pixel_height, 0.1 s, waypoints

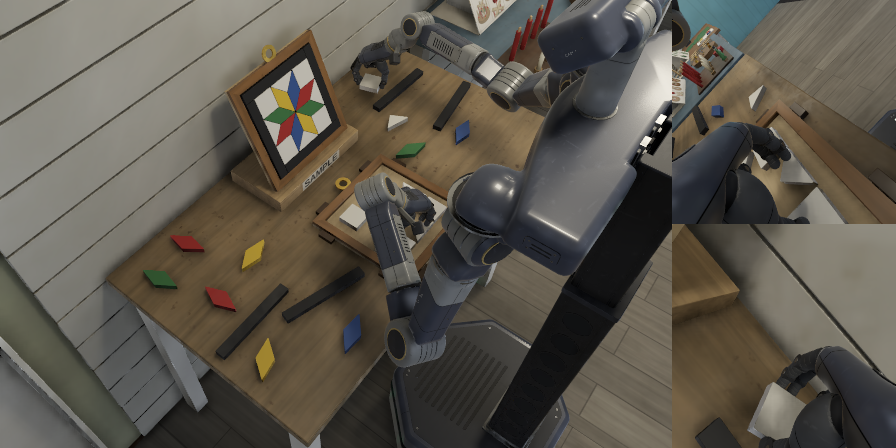R 93 1190 1389, 0 100 1, -94 -1 34, 50, tips 15 13 125, 23 78 125, 6 78 125, -10 42 58, -22 41 52. L 175 1182 866, 1 100 2, -78 1 -62, 60, tips 15 -9 124, 24 -85 125, 6 -84 125, -10 -40 66, -21 -39 59. Base. Camera 1243, 0 80 60, 100 0 0

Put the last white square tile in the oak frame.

R381105064500454499486t500508500i500496500m500497499r500499501l501499501 L385269059499533501501t499501500i500500500m500501500r500501499l500500499 B500500500
